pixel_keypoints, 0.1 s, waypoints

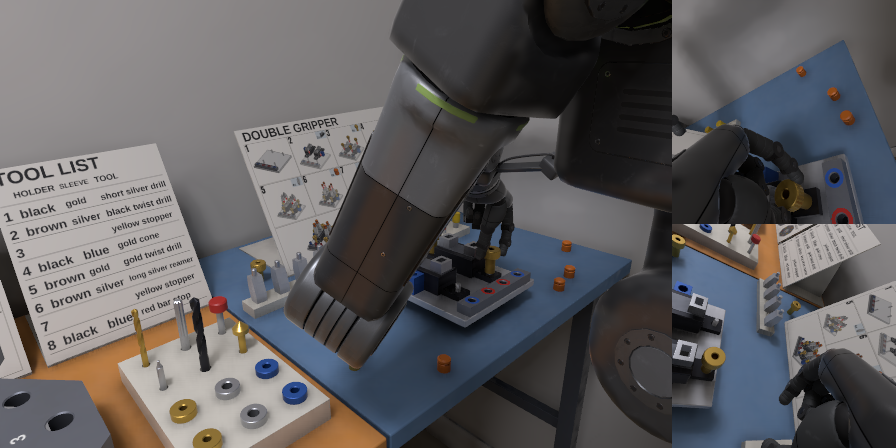R 202 -78 950, 5 93 36, -97 12 -20, 21, tips 15 22 124, 15 73 125, 6 44 74, -10 40 66, -22 39 60. L 251 41 788, 4 93 37, -51 33 -79, 3, tips 2 -35 124, 30 -60 126, 7 -44 70, -10 -42 62, -22 -41 56. Base. Camera 425, -4 -93 -36

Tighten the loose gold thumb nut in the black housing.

R604346501613437501591440500t500500500i499500500m500500500r500500500l501500499 L658430502650541499655532504t497502500i504496500m500500500r500500500l500500500 B500500500
